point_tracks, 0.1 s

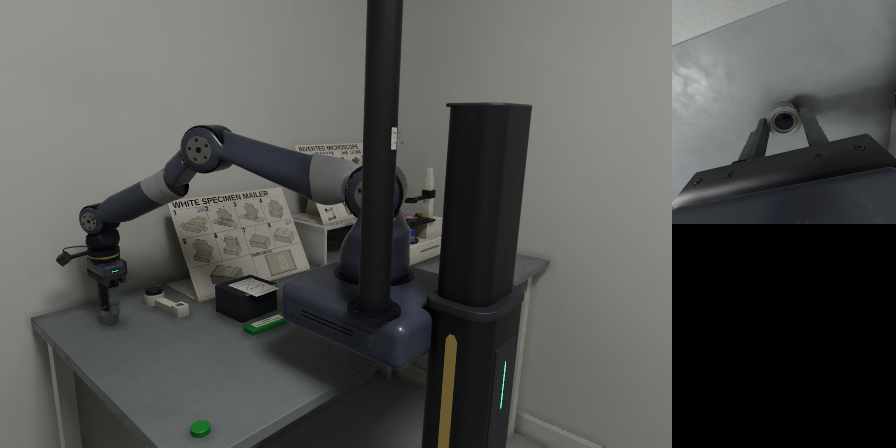R -555 204 1141, -1 97 23, -74 -16 66, 46. Base. Camera 1265, 2 -97 -22
0: (103.8, 259.3, 1.114)
1: (114.2, 310.0, 1.119)
2: (103.1, 302.5, 1.162)
base: (0.000, 0.000, 0.000)

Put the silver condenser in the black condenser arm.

0: (105.2, 252.1, 1.113)
1: (115.3, 302.6, 1.120)
2: (104.7, 295.7, 1.160)
